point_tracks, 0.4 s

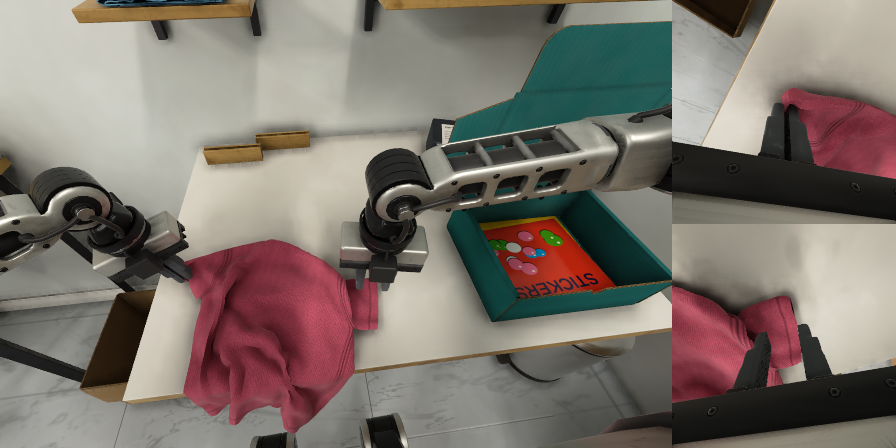R 59 93 464, -3 64 77, 100 6 -2, 30. L -270 87 504, 18 56 81, 87 -47 13, 3. Base. Head -8 50. Camera 1248, 0 -64 -77
0: (383.2, 235.5, 0.372)
1: (356.1, 279.6, 0.465)
2: (387.2, 281.6, 0.464)
10: (129.4, 237.1, 0.406)
11: (187.2, 269.4, 0.505)
12: (175.1, 275.7, 0.502)
base: (0.000, 0.000, 0.000)
head: (-0.139, 0.874)

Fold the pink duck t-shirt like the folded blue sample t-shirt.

0: (373.8, 246.7, 0.386)
1: (350.9, 287.2, 0.479)
2: (381.1, 289.8, 0.476)
10: (129.4, 237.1, 0.406)
11: (186.5, 269.7, 0.505)
12: (175.8, 275.4, 0.502)
